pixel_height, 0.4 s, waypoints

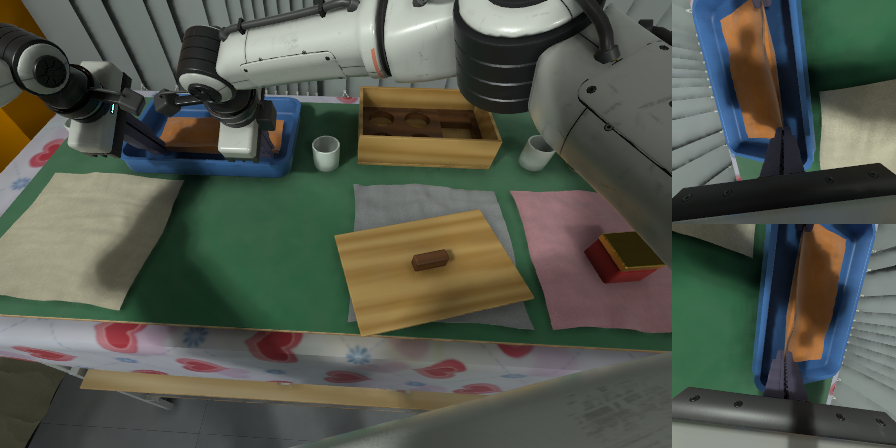R -131 413 483, 3 87 48, 5 -49 87, 3. L -342 414 493, 2 88 48, -5 48 -87, 3. Base. Head -12 53. Camera 458, 0 80 60, 100 0 0

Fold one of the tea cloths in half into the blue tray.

R265150041500500500515 L155147040500500500515 B499500499
